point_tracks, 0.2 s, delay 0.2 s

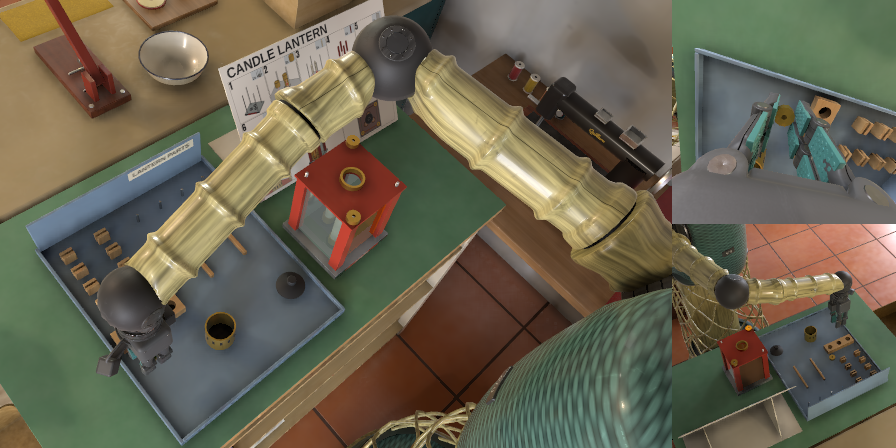R -309 213 963, -18 50 85, -68 -69 26, 23. Base. Camera 1056, 17 -51 -85
0: (140.6, 326.3, 0.862)
1: (156.1, 361.4, 0.958)
2: (140.7, 342.0, 0.969)
base: (0.000, 0.000, 0.000)

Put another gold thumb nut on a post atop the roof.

0: (164.0, 290.9, 0.818)
1: (178.4, 328.3, 0.916)
2: (161.9, 315.3, 0.922)
